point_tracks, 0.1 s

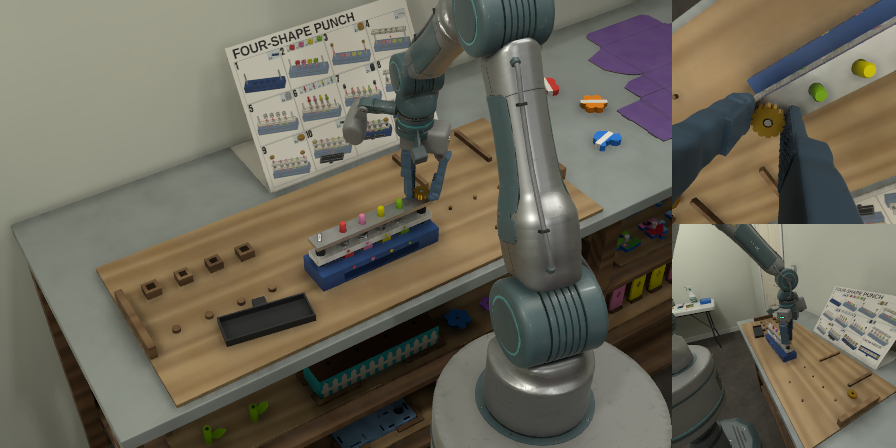R 143 -61 1710, 3 77 64, -96 -14 22, 28. Base. Camera 1174, -4 -76 -65
0: (414.1, 135.4, 1.633)
1: (425.7, 191.6, 1.704)
2: (400.1, 188.1, 1.715)
base: (0.000, 0.000, 0.000)

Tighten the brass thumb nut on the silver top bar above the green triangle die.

0: (416.2, 133.8, 1.637)
1: (419.0, 190.0, 1.709)
2: (410.8, 185.5, 1.720)
